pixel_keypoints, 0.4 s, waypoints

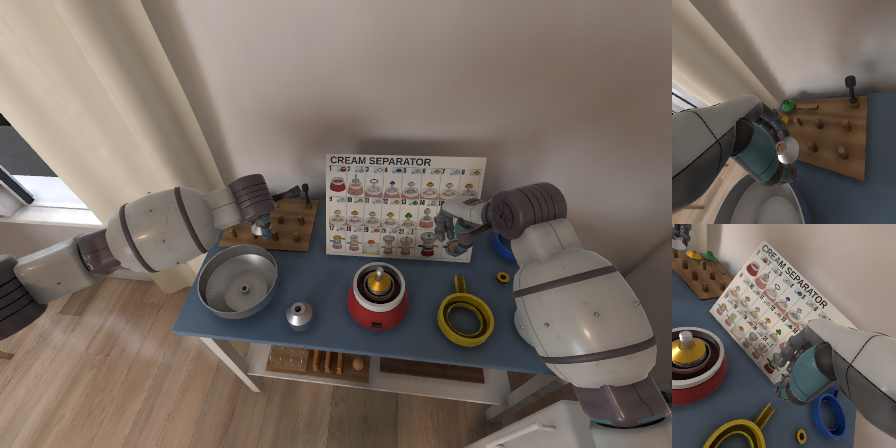R 272 42 762, 6 65 76, -24 -73 64, 26, tips 21 35 153, 34 82 154, 9 81 154. L -211 6 901, 4 63 78, 56 63 -54, 49, tips 21 -23 154, 34 -94 155, 9 -93 154. Base. Camera 810, -6 -65 -76

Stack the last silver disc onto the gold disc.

R626473501619539497608513503t500500499i500501500m500501500 L459476414469534423464510422t500497500i500502500m500501500 B500500500
